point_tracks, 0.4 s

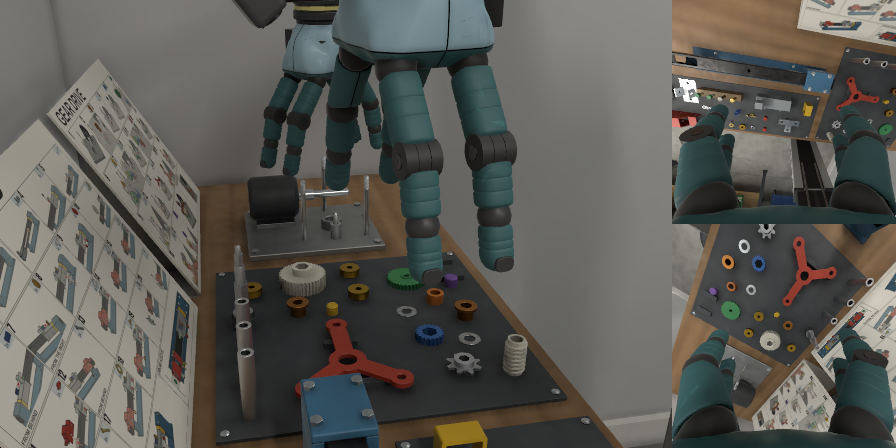R -12 -86 721, 1 92 39, -71 28 -64, 112, tips 19 -66 131, 19 66 131, -19 66 131, -19 -66 131. L 39 -12 361, 2 92 39, -31 -37 88, 112, tips 19 66 131, 19 -66 131, -19 -66 131, -19 66 131. Base. Camera 1286, -2 -92 -39
0: (321.6, 33.7, 0.674)
1: (364.4, 133.9, 0.763)
2: (278.4, 158.5, 0.678)
3: (0.019, -0.066, 0.131)
4: (0.019, 0.066, 0.131)
5: (-0.019, 0.066, 0.131)
6: (-0.019, -0.066, 0.131)
10: (410.2, -30.8, 0.314)
11: (363.4, 166.2, 0.419)
12: (460.8, 248.4, 0.303)
13: (0.019, 0.066, 0.131)
14: (0.019, -0.066, 0.131)
15: (-0.019, -0.066, 0.131)
16: (-0.019, 0.066, 0.131)
base: (0.000, 0.000, 0.000)

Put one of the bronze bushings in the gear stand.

0: (353.7, 71.7, 0.699)
1: (403.7, 169.1, 0.771)
2: (300.9, 186.2, 0.720)
10: (410.9, -30.9, 0.314)
11: (363.7, 166.1, 0.419)
12: (461.3, 248.3, 0.303)
